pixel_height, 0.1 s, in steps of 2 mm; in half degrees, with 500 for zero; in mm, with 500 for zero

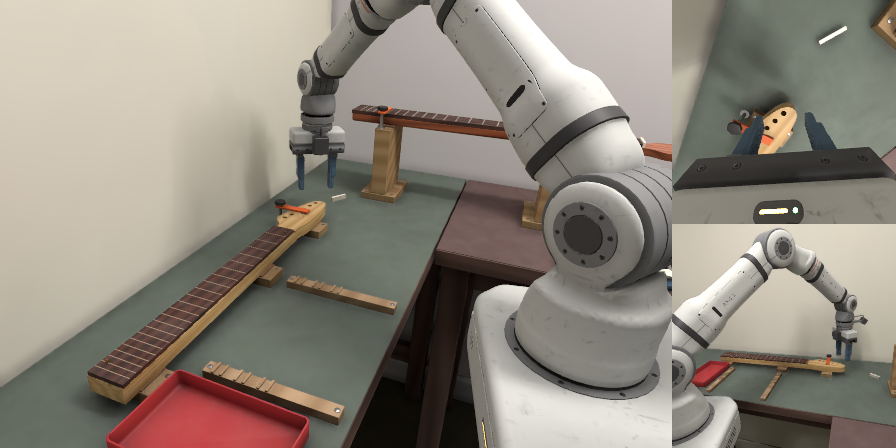R -31 373 988, 0 100 -1, 97 1 25, 55. Camera 1283, 2 43 90, 100 -4 0

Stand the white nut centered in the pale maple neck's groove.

R324175454501482499500
